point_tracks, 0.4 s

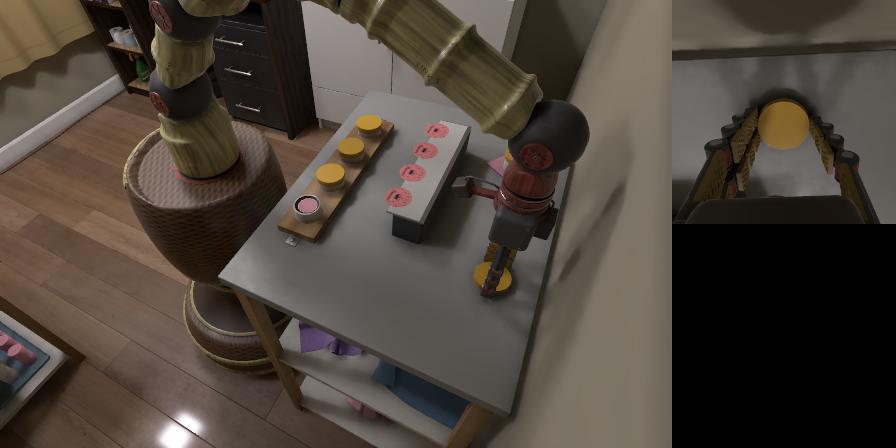R 264 81 665, 8 65 76, -47 69 -54, 58. Base. Camera 601, -7 -65 -76
0: (511.4, 225.0, 0.575)
1: (499.0, 254.3, 0.686)
2: (487.2, 289.6, 0.644)
base: (0.000, 0.000, 0.000)

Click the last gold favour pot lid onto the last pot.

0: (514.2, 215.0, 0.560)
1: (500.0, 248.5, 0.669)
2: (489.9, 279.9, 0.632)
